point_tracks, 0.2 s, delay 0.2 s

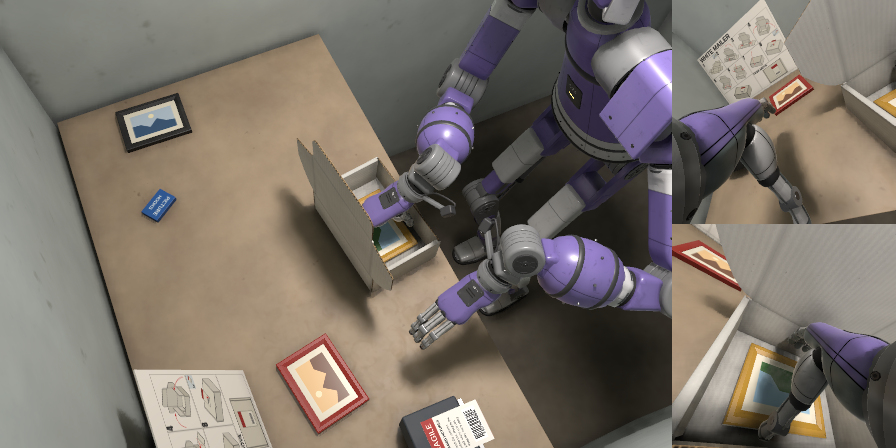R 94 17 1387, -4 45 89, -95 25 -17, 96, tips 15 -24 116, 21 117 117, 4 118 118, -13 119 114. L 218 173 1234, -1 45 89, 84 -48 25, 96, tips 15 37 107, 21 -130 107, 4 -130 108, -13 -130 104. Base. Camera 2092, 0 -44 -90
0: (384.2, 204.5, 1.280)
1: (403.1, 224.2, 1.397)
2: (352.9, 237.7, 1.377)
3: (0.015, -0.024, 0.116)
4: (0.021, 0.117, 0.117)
5: (0.004, 0.118, 0.118)
6: (-0.013, 0.119, 0.114)
10: (459.2, 290.0, 1.127)
11: (471.3, 296.9, 1.248)
12: (423.7, 328.0, 1.219)
13: (0.015, 0.037, 0.107)
14: (0.021, -0.130, 0.107)
15: (0.004, -0.130, 0.108)
16: (-0.013, -0.130, 0.104)
base: (0.000, 0.000, 0.000)

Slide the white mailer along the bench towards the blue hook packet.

0: (384.1, 204.5, 1.280)
1: (403.0, 224.2, 1.397)
2: (352.8, 237.8, 1.377)
5: (0.004, 0.120, 0.117)
6: (-0.012, 0.119, 0.114)
10: (459.2, 290.0, 1.127)
11: (471.3, 297.0, 1.248)
12: (423.6, 328.0, 1.219)
13: (0.015, 0.037, 0.106)
base: (0.018, 0.000, 0.000)
